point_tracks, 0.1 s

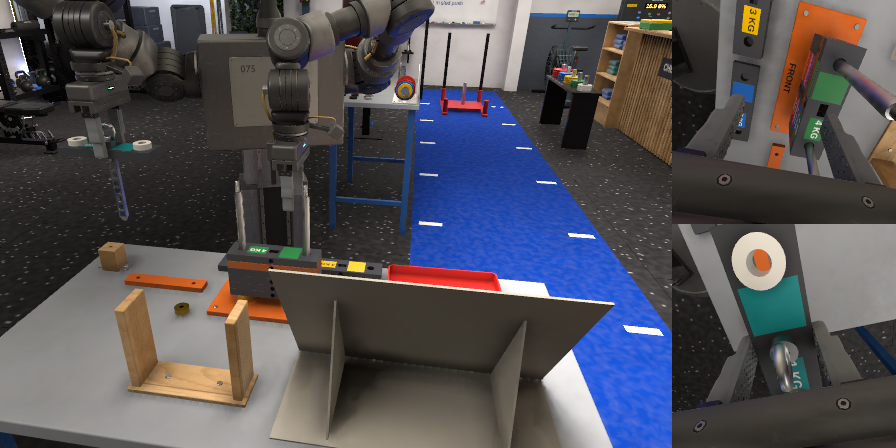R -418 -144 884, -1 90 44, -16 43 -89, 50. L -85 -54 949, -1 90 44, -16 44 -88, 70. Base. Camera 591, 1 -90 -44
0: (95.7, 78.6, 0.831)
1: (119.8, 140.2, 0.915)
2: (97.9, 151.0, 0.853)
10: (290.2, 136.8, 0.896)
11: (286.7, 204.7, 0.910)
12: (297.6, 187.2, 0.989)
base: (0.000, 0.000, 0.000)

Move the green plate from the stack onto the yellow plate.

0: (96.4, 76.0, 0.831)
1: (118.9, 138.6, 0.910)
2: (100.1, 147.7, 0.857)
10: (274.6, 143.1, 0.859)
11: (271.0, 213.9, 0.872)
12: (283.6, 195.1, 0.952)
